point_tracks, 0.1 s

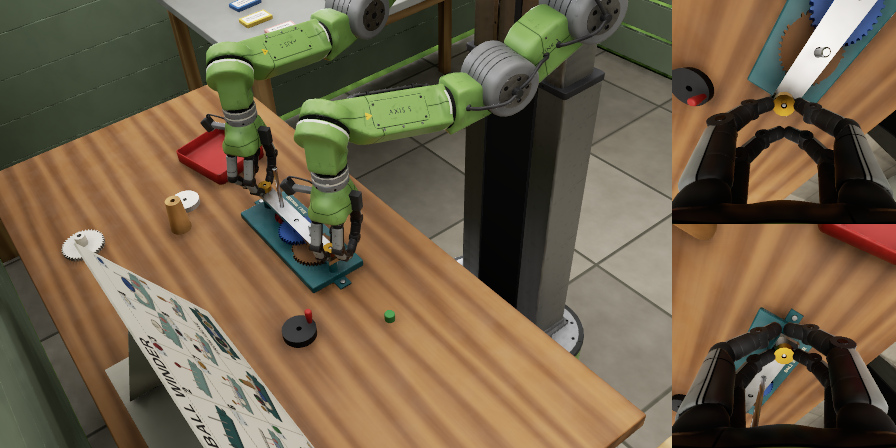R -155 -81 1403, 11 74 67, 39 -65 65, 1, tips 19 -10 143, 18 7 142, -18 17 146, -18 -18 146. L 6 43 1242, 10 74 67, 39 -65 65, 19, tips 18 17 147, 18 -18 147, -18 -5 143, -18 7 143. Base. Camera 1780, -10 -74 -67
0: (243.6, 130.5, 1.323)
1: (252.8, 184.7, 1.396)
2: (257.8, 178.1, 1.410)
3: (0.019, -0.010, 0.143)
4: (0.018, 0.007, 0.142)
5: (-0.018, 0.017, 0.146)
6: (-0.018, -0.018, 0.146)
10: (331.8, 194.4, 1.162)
11: (343.1, 240.3, 1.254)
12: (334.3, 255.3, 1.229)
13: (0.018, 0.017, 0.147)
14: (0.018, -0.018, 0.147)
15: (-0.018, -0.005, 0.143)
16: (-0.018, 0.007, 0.143)
base: (0.000, 0.000, 0.000)

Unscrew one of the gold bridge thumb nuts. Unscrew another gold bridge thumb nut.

0: (243.0, 133.5, 1.315)
1: (255.0, 189.6, 1.383)
2: (254.1, 179.4, 1.407)
3: (0.019, -0.012, 0.143)
4: (0.018, 0.010, 0.143)
5: (-0.018, 0.008, 0.142)
6: (-0.018, -0.008, 0.143)
10: (331.9, 190.4, 1.169)
11: (337.9, 239.3, 1.257)
12: (339.9, 248.4, 1.240)
13: (0.018, 0.004, 0.142)
14: (0.018, -0.002, 0.141)
15: (-0.018, -0.002, 0.141)
16: (-0.018, 0.003, 0.141)
